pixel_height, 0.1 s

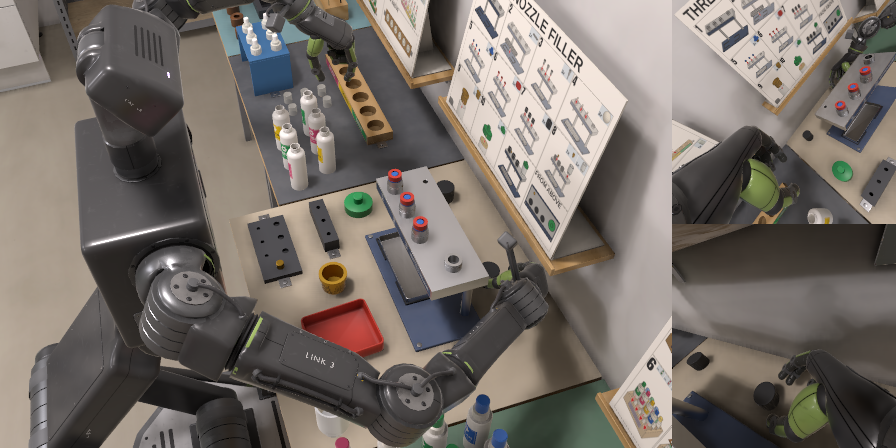R 256 1091 842, -41 70 58, 89 17 42, 50, tips 15 15 124, 24 79 125, 6 79 125, -10 40 66, -21 39 60. L -46 834 1148, 0 100 0, -100 0 7, 21, tips 16 -22 124, 15 -72 126, 7 -43 74, -10 -41 66, -21 -39 59. Base. Camera 1151, -4 74 67, 100 5 0

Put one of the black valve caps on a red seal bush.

R497273055500499501501t500500500i500499500m500500500r500500500l500500500 L333074316t500500500i500500500m500500500r500500500l500500500 B500500500
